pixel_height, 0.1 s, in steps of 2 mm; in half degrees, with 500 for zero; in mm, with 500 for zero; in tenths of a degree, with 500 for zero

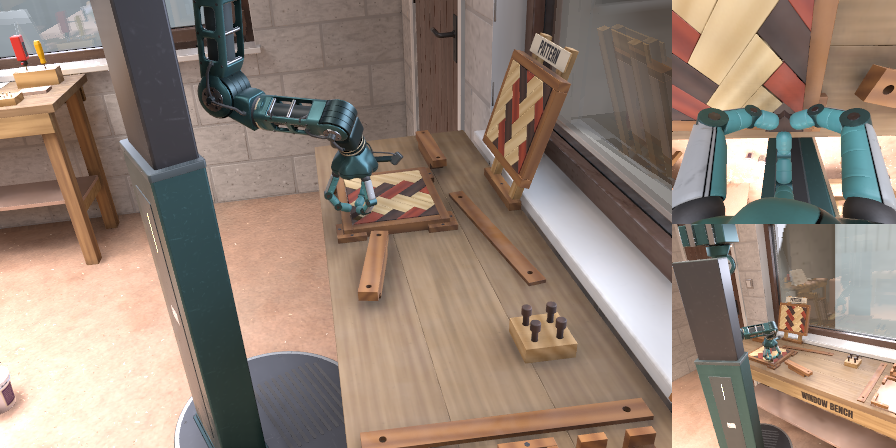R -17 635 1206, -6 100 -2, -44 -4 -89, 16, tips 0 -16 136, 14 8 136, -14 8 137. Base. Camera 1479, -5 48 88, 100 10 0

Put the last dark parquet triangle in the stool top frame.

R355212419501501501485t500501499i499500499m503498498 B500500500
